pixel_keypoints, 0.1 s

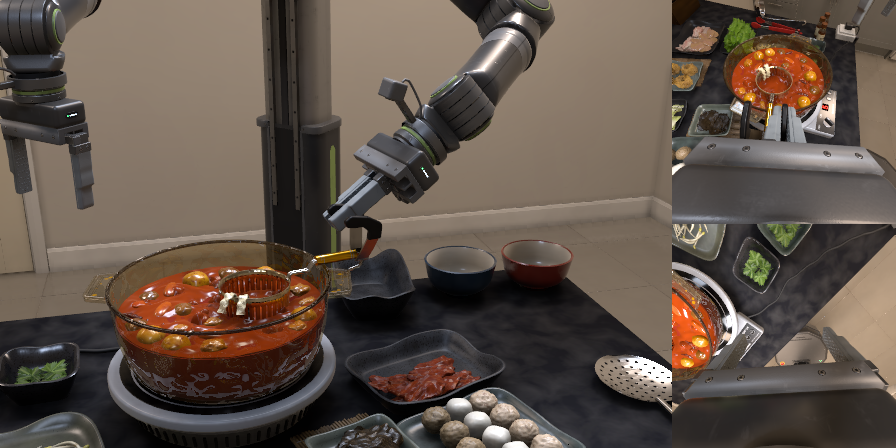R -367 -43 1043, 1 94 35, -84 -18 51, 110. L 2 -8 982, -74 66 -12, -42 -31 85, 8. Camera 546, -1 -94 -35

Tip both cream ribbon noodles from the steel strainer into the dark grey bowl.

R205313500252462500186438500 L572394500497486497505493504
